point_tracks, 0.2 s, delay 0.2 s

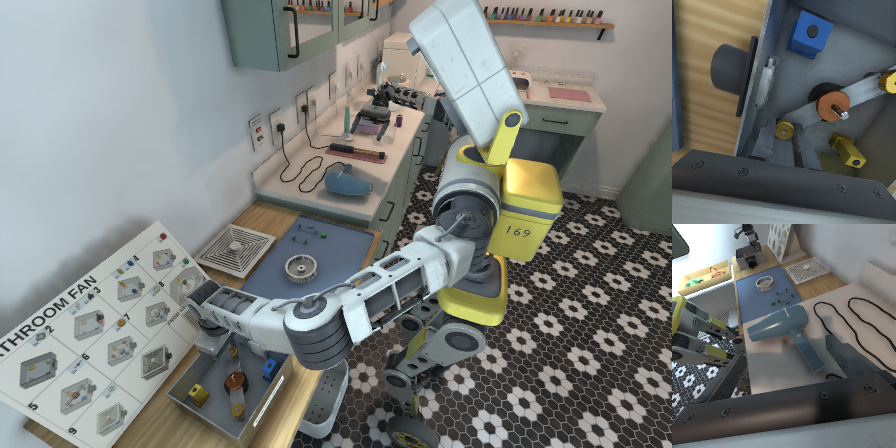R 119 -362 1255, -43 89 -16, -85 -34 41, 110. L -253 309 756, 1 76 65, -34 61 -71, 24. Base. Camera 773, 0 -76 -64
0: (376.9, 108.2, 1.274)
1: (379.2, 136.6, 1.228)
2: (350.6, 129.4, 1.281)
10: (218.2, 323.1, 0.679)
11: (225.1, 358.8, 0.741)
12: (235.6, 342.6, 0.772)
base: (0.000, 0.000, 0.000)

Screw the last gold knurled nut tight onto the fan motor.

0: (376.9, 108.2, 1.274)
1: (379.2, 136.7, 1.228)
2: (350.5, 129.4, 1.281)
10: (218.3, 323.3, 0.679)
11: (223.6, 362.1, 0.736)
12: (237.0, 340.0, 0.778)
